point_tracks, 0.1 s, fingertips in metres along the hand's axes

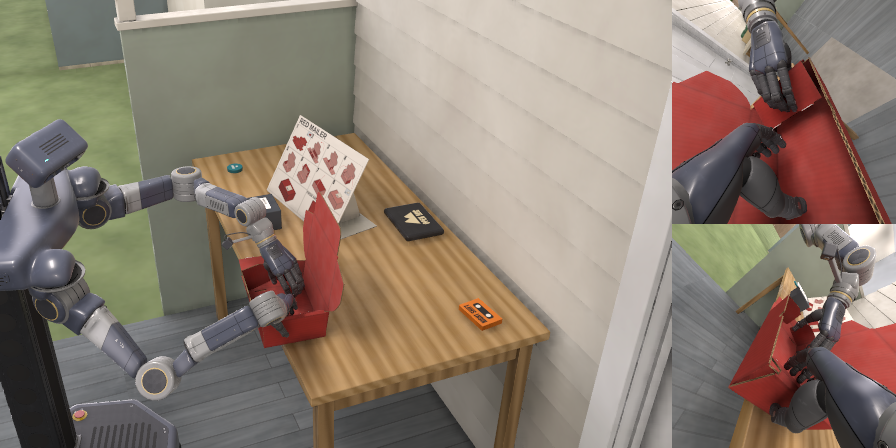R -138 272 1948, 30 68 67, -20 -64 74, 57, tips 15 24 124, 19 97 125, 3 94 125, -13 86 121, -28 87 109. L -151 182 2081, 17 79 59, -57 -41 71, 75, tips 16 0 124, 21 -91 125, 4 -90 125, -13 -91 122, -27 -91 109. Base. Camera 2085, 0 -85 -52
0: (267.1, 297.9, 1.867)
1: (285.5, 336.4, 1.920)
2: (281.1, 314.8, 1.977)
3 thumb: (0.015, 0.024, 0.124)
4 index: (0.019, 0.097, 0.125)
5 middle: (0.003, 0.094, 0.125)
6 ring: (-0.013, 0.086, 0.121)
7 little: (-0.028, 0.087, 0.109)
10: (272.4, 255.0, 2.010)
11: (273.4, 279.3, 2.115)
12: (290.6, 295.2, 2.047)
13 thumb: (0.016, 0.000, 0.124)
14 index: (0.021, -0.091, 0.125)
15 middle: (0.004, -0.090, 0.125)
16 ring: (-0.013, -0.091, 0.122)
17 little: (-0.027, -0.091, 0.109)
base: (0.000, 0.000, 0.000)

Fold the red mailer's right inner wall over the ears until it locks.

0: (266.9, 298.3, 1.868)
1: (285.2, 336.1, 1.921)
2: (281.1, 315.7, 1.975)
3 thumb: (0.015, 0.028, 0.123)
5 middle: (0.003, 0.093, 0.125)
6 ring: (-0.013, 0.085, 0.121)
10: (271.6, 243.7, 1.992)
11: (272.3, 269.1, 2.096)
12: (290.1, 283.9, 2.032)
13 thumb: (0.015, -0.002, 0.124)
14 index: (0.021, -0.090, 0.125)
17 little: (-0.028, -0.092, 0.108)
